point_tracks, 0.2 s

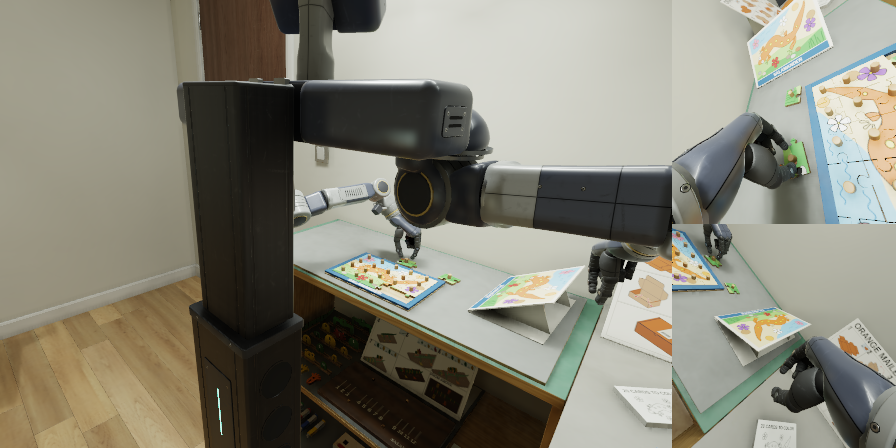R 505 132 692, -3 93 35, 30 -33 89, 12, tips 15 28 125, 15 66 126, 6 44 74, -10 40 66, -21 39 60. L 237 103 1195, 0 95 31, -92 -12 36, 11, tips 15 -28 124, 15 -65 125, 7 -43 74, -10 -40 66, -21 -39 60. Base. Camera 518, 4 -95 -32
0: (615.0, 233.8, 0.649)
1: (599.0, 295.3, 0.677)
2: (593.1, 287.0, 0.706)
3: (0.015, 0.028, 0.125)
4: (0.015, 0.066, 0.126)
5: (0.006, 0.044, 0.074)
6: (-0.010, 0.040, 0.066)
7: (-0.021, 0.039, 0.060)
10: (408.4, 219.4, 1.157)
11: (401.4, 253.0, 1.200)
12: (410.7, 254.4, 1.189)
13: (0.015, -0.028, 0.124)
14: (0.015, -0.065, 0.125)
15: (0.007, -0.043, 0.074)
16: (-0.010, -0.040, 0.066)
17: (-0.021, -0.039, 0.060)
base: (0.000, 0.000, 0.000)

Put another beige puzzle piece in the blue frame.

0: (615.0, 233.8, 0.649)
1: (599.0, 295.3, 0.677)
2: (593.2, 287.1, 0.706)
3: (0.015, 0.027, 0.125)
5: (0.006, 0.043, 0.074)
6: (-0.010, 0.040, 0.065)
7: (-0.021, 0.039, 0.059)
10: (407.9, 222.2, 1.160)
11: (402.0, 255.8, 1.202)
12: (409.2, 256.9, 1.193)
13: (0.015, -0.033, 0.124)
14: (0.015, -0.061, 0.125)
15: (0.007, -0.043, 0.073)
